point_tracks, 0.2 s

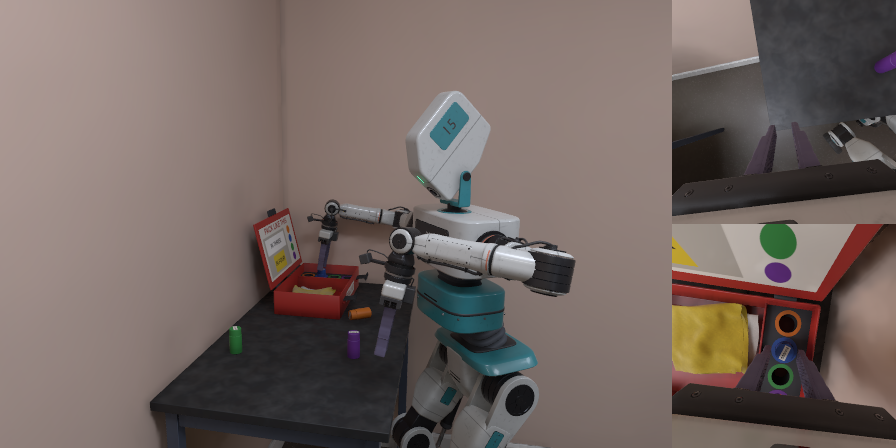R -60 179 2093, -17 96 22, 22 -18 96, 48. L 106 288 1134, -20 97 14, 22 -10 97, 29. Base. Camera 669, 0 -98 -19
0: (325.7, 238.1, 2.066)
1: (319.0, 266.8, 2.060)
2: (322.9, 262.6, 2.125)
10: (391.8, 298.0, 1.116)
11: (381.8, 343.2, 1.157)
12: (379.1, 350.5, 1.110)
base: (0.000, 0.000, 0.000)

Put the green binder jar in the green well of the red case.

0: (324.5, 230.0, 2.038)
1: (317.6, 259.4, 2.029)
2: (322.0, 254.9, 2.100)
10: (391.8, 298.0, 1.116)
11: (381.8, 343.3, 1.157)
12: (379.1, 350.5, 1.110)
